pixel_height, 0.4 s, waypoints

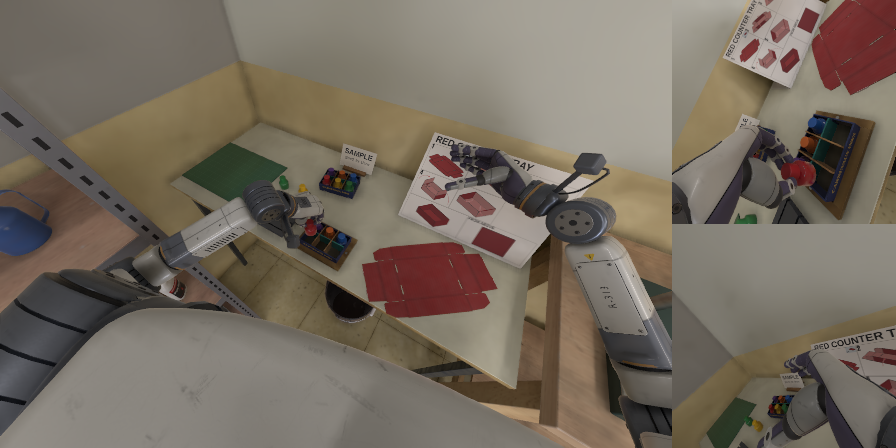R 260 327 388, -89 29 36, 36 -8 93, 96, tips 15 -12 123, 21 106 124, 4 106 125, -13 107 122, -28 104 102. L -81 553 404, -12 96 24, -86 1 -50, 16, tips 15 -31 124, 24 -62 125, 7 -62 125, -10 -43 56, -22 -42 51. Base. Camera 673, 0 81 58, 100 0 0

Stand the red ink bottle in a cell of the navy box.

R453166346 L307224112499500500485t501486496i499507498m500508497r500499500l500500500 B500500500
